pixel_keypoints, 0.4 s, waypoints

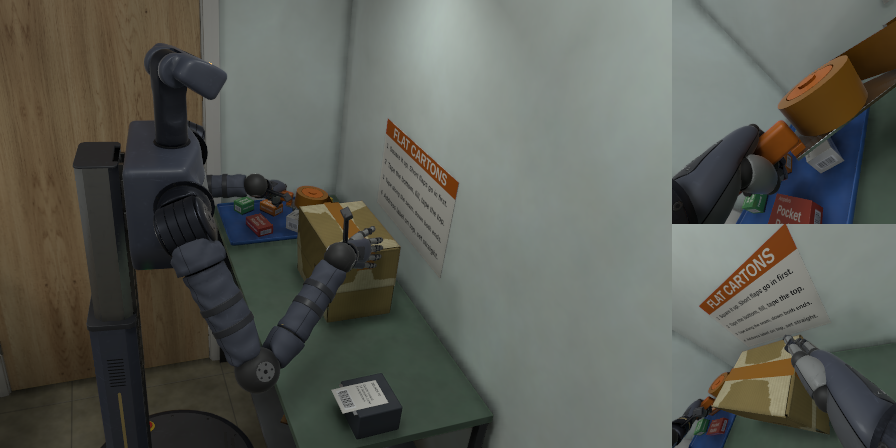R 21 46 1654, -43 -12 90, 90 6 44, 29, tips 56 104 74, 27 143 97, 5 151 105, -18 145 98, -40 125 83. L -197 -62 2162, -2 64 77, -42 69 -59, 0, tips 15 -57 112, 20 -39 78, 5 -35 76, -8 -29 73, -19 -29 73. Base. Camera 1153, 8 -86 -50

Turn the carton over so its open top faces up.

R519576517493547514511550515t501500500i500499500m500504495r500500500l500500500 L410476469411515469411508470t499482488i500503493m501502495r500500496l503501495
